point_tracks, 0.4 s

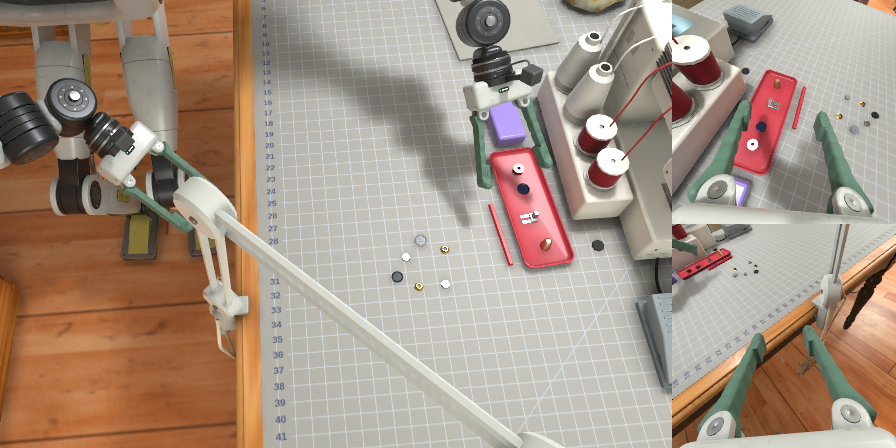R -235 -29 1022, 73 61 30, -49 78 -38, 60. L 305 -92 1038, 28 93 24, -93 32 -16, 100. Camera 979, 0 -44 -90
0: (136.4, 160.2, 0.986)
1: (209.1, 188.0, 1.037)
2: (181.6, 224.4, 1.007)
10: (498.3, 100.7, 1.009)
11: (482.0, 180.1, 1.028)
12: (544.0, 158.6, 1.047)

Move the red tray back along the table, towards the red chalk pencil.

0: (136.4, 160.2, 0.986)
1: (209.1, 187.9, 1.037)
2: (181.7, 224.4, 1.007)
10: (473.6, 96.0, 0.983)
11: (468.7, 178.7, 1.002)
12: (526.0, 147.5, 1.028)
